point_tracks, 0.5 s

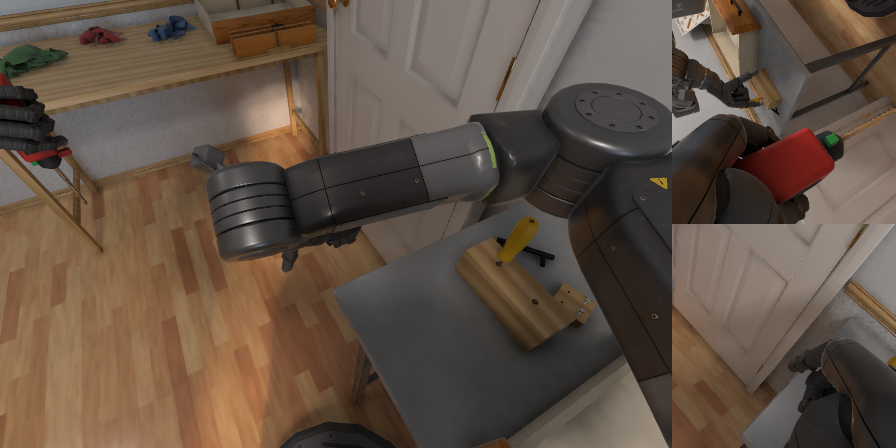R -30 23 491, -10 53 84, 67 -59 45, 72, tips 15 -12 123, 15 106 124, 7 44 74, -10 40 66, -22 39 60. L -419 -145 470, 43 -19 88, -73 -65 22, 15, tips 21 -32 123, 24 -74 126, 5 -49 112, -10 -37 102, -21 -40 100. Base. Head 5 48. Camera 582, 0 -64 -77
0: (320.1, 189.3, 0.390)
1: (293.1, 257.6, 0.470)
2: (335.3, 220.2, 0.511)
3: (0.015, -0.012, 0.123)
4: (0.015, 0.106, 0.124)
5: (0.007, 0.044, 0.074)
6: (-0.010, 0.040, 0.066)
7: (-0.022, 0.039, 0.060)
10: (-85.4, 113.2, 0.364)
11: (38.7, 115.5, 0.474)
12: (51.6, 129.4, 0.466)
13: (0.021, -0.032, 0.123)
14: (0.024, -0.074, 0.126)
15: (0.005, -0.049, 0.112)
16: (-0.010, -0.037, 0.102)
17: (-0.021, -0.040, 0.100)
base: (0.000, 0.000, 0.000)
head: (0.087, 0.838)

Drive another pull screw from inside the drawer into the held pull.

0: (320.1, 189.0, 0.390)
1: (293.1, 257.3, 0.471)
2: (335.2, 220.1, 0.512)
5: (0.007, 0.044, 0.073)
10: (-85.6, 112.5, 0.364)
11: (41.1, 118.1, 0.472)
12: (48.7, 126.3, 0.468)
13: (0.019, -0.056, 0.114)
14: (0.023, -0.063, 0.125)
15: (0.005, -0.043, 0.107)
16: (-0.010, -0.032, 0.095)
17: (-0.020, -0.039, 0.099)
base: (0.004, -0.007, 0.063)
